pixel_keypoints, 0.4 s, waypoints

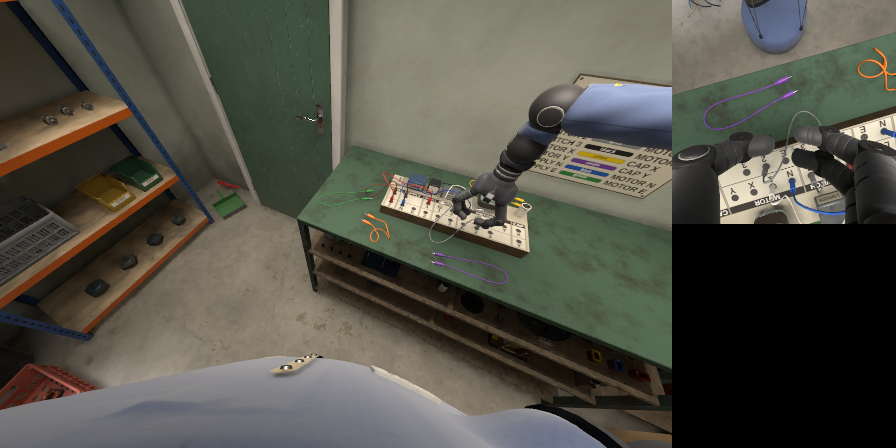R 445 -15 744, -8 66 75, -70 -57 43, 20, tips 0 -22 159, 15 21 160, -15 20 160. Base. Camera 750, 0 -62 -79

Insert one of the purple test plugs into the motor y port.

R645469459633502493617503468t500500499i500500500m500500500 B500500500
